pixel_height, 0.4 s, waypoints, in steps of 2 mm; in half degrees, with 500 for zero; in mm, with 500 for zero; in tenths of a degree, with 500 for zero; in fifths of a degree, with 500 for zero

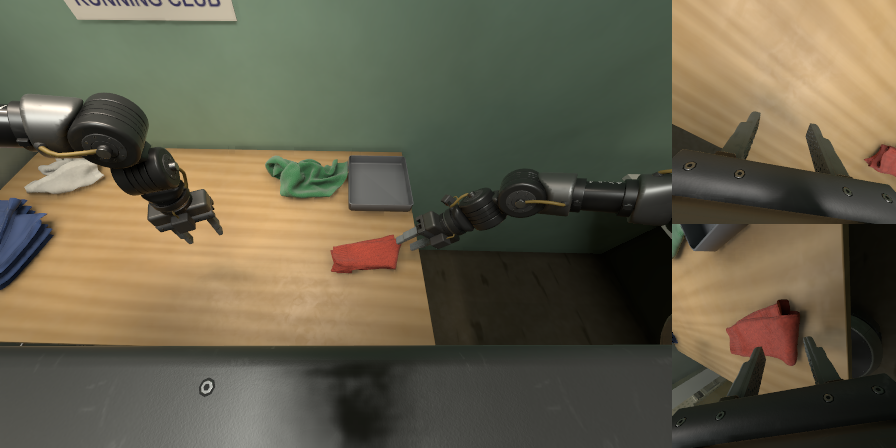R 200 606 326, -60 80 2, 80 60 -2, 49. L -319 509 300, 1 100 0, 94 0 35, 59. Base. Head 0 57. Camera 1518, 0 84 54, 100 0 0

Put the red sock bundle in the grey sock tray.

R410236472500500478509 L203233504500500500500
